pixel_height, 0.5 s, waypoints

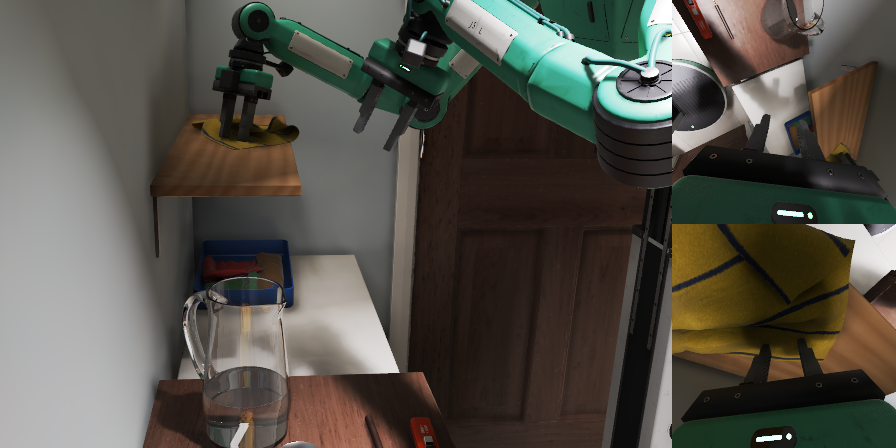R -187 253 1381, -16 97 -20, 77 0 -63, 40. L 62 185 1044, -39 90 17, -84 -43 33, 40. Base. Camera 618, 1 30 96, 100 -2 0

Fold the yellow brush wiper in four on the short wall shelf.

R235135362499498500501 L375132432 B500500500
